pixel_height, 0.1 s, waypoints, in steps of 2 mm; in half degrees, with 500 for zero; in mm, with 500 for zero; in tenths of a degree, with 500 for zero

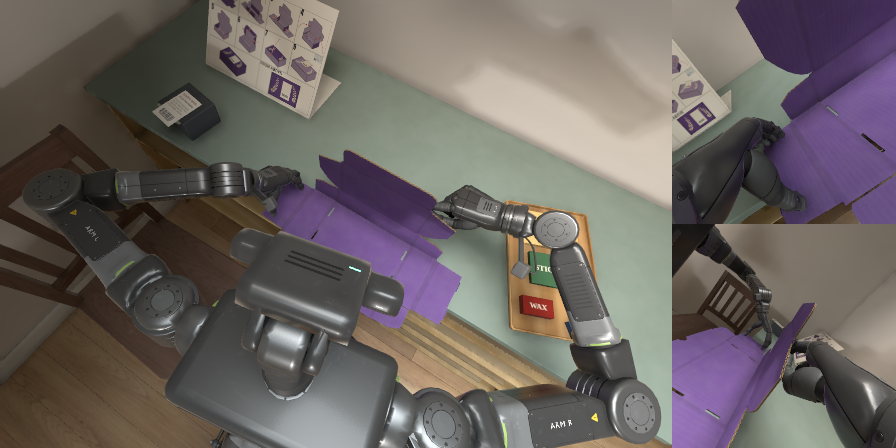R 259 645 304, -41 88 23, -78 -47 41, 0, tips 32 78 94, 29 109 122, 6 40 64, -10 37 59, -22 37 54. L -95 784 419, 15 99 -7, -62 4 -79, 92, tips 14 6 124, 22 -100 125, 4 -101 125, -13 -101 121, -28 -99 105. Base. Camera 1602, 5 91 40, 100 -5 0

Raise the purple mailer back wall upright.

R422241446493508488500t500500501i500501499m500500501r500500500l500500501 L286200402498501501501t502496501i500500500m499491500l500499499 B500500500
